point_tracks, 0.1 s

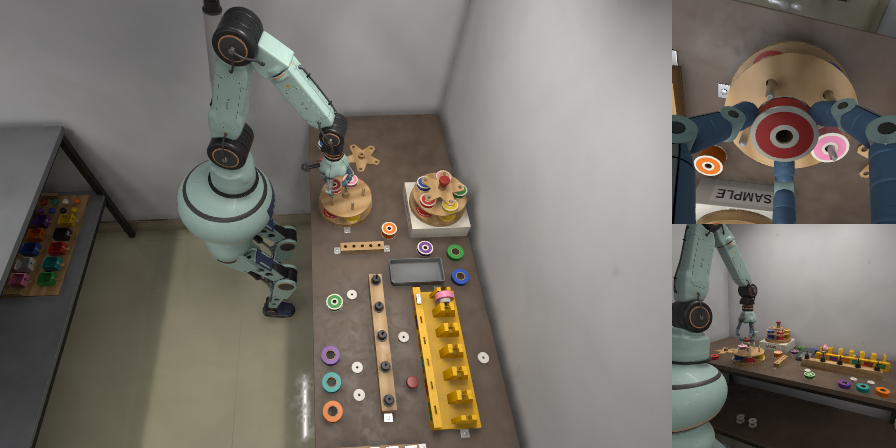R -6 -128 1444, 0 54 84, 27 -81 52, 46, tips 0 -31 146, 27 16 146, -26 16 146. Base. Camera 1290, 0 -54 -84
0: (332.9, 160.1, 1.343)
1: (330.2, 191.9, 1.427)
2: (335.7, 176.5, 1.461)
3: (0.000, -0.031, 0.146)
4: (0.027, 0.016, 0.146)
5: (-0.026, 0.016, 0.146)
base: (0.000, 0.000, 0.000)

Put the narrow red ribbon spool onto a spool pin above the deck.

0: (331.4, 166.4, 1.348)
1: (329.3, 196.1, 1.435)
2: (333.6, 184.2, 1.462)
3: (0.000, -0.019, 0.142)
4: (0.011, 0.007, 0.140)
5: (-0.011, 0.007, 0.140)
